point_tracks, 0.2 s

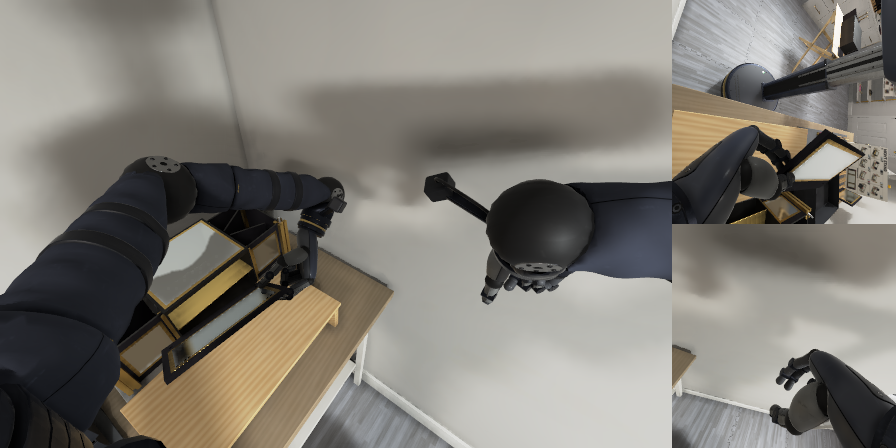R 232 91 435, 0 73 68, 77 -44 47, 28, tips 15 25 124, 24 68 126, 6 68 125, -10 40 66, -21 40 60. L -130 120 573, -83 46 -32, -43 -89 -16, 3, tips 15 -38 125, 24 -56 125, 6 -56 125, -10 -43 56, -22 -41 51. Base. Head 20 43. Camera 759, 0 -73 -68
0: (533.9, 225.4, 0.353)
1: (487.6, 295.4, 0.424)
2: (504.8, 277.5, 0.446)
3: (0.015, 0.025, 0.124)
4: (0.024, 0.068, 0.126)
5: (0.006, 0.068, 0.125)
6: (-0.010, 0.040, 0.066)
7: (-0.021, 0.040, 0.060)
10: (320.0, 255.3, 0.611)
11: (263.4, 281.1, 0.571)
12: (269.2, 291.8, 0.575)
13: (0.015, -0.038, 0.125)
14: (0.024, -0.056, 0.125)
15: (0.006, -0.056, 0.125)
16: (-0.010, -0.043, 0.056)
17: (-0.022, -0.041, 0.051)
base: (0.000, 0.000, 0.000)
head: (0.350, 0.748)

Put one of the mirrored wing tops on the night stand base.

0: (534.1, 225.5, 0.353)
1: (487.6, 295.5, 0.423)
2: (504.9, 277.5, 0.446)
7: (-0.022, 0.040, 0.059)
10: (304.5, 250.9, 0.627)
11: (245.2, 263.1, 0.606)
12: (248.1, 272.3, 0.610)
13: (0.015, -0.049, 0.121)
14: (0.023, -0.050, 0.123)
15: (0.006, -0.050, 0.123)
16: (-0.011, -0.044, 0.055)
17: (-0.021, -0.041, 0.052)
